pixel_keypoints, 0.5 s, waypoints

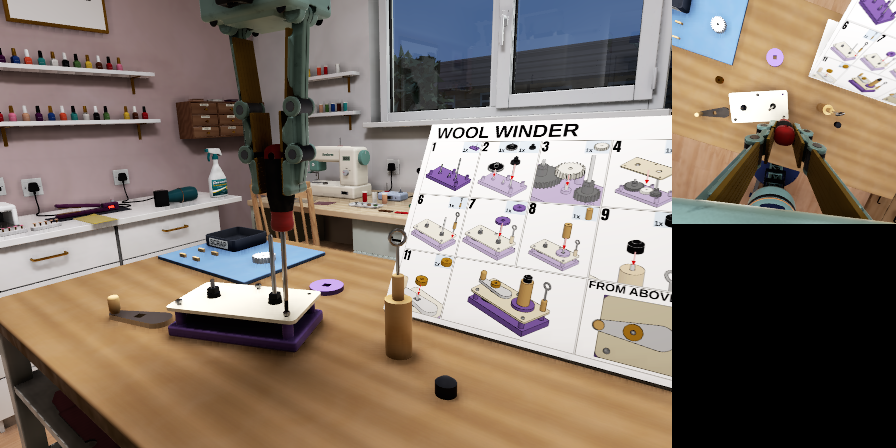R -67 -60 502, 4 97 22, 87 7 -49, 31. Base. Camera 270, -4 -97 -22

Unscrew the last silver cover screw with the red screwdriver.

R435258496442420491443422501 B500500500
